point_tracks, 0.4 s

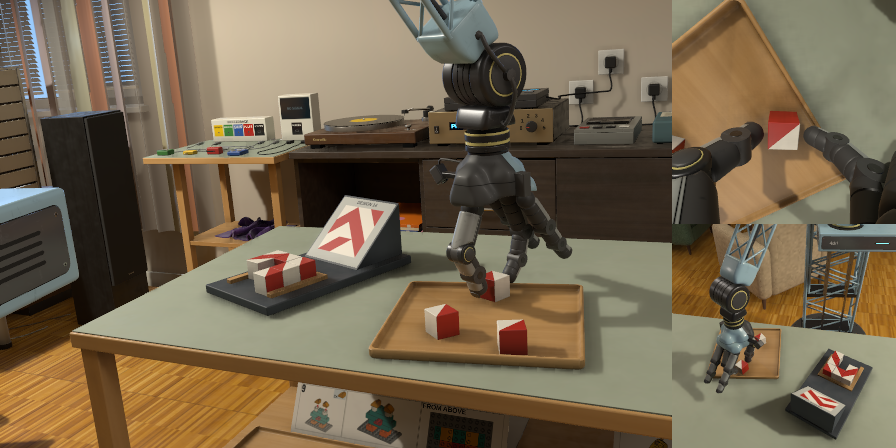R 224 70 1031, 11 96 26, 79 -24 56, 42, tips 0 -34 176, 30 123 159, 0 31 178, -30 119 162. Camera 380, -9 -97 -25
0: (489.0, 189.9, 0.999)
1: (478.5, 278.7, 1.013)
2: (507.9, 266.3, 1.048)
3: (0.000, -0.034, 0.176)
4: (0.030, 0.123, 0.159)
5: (0.000, 0.031, 0.178)
6: (-0.030, 0.119, 0.162)

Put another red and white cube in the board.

0: (488.9, 190.4, 0.999)
1: (481.0, 278.1, 1.017)
2: (505.3, 267.8, 1.045)
3: (0.000, -0.028, 0.176)
4: (0.030, 0.125, 0.157)
5: (0.000, 0.026, 0.178)
6: (-0.030, 0.124, 0.157)
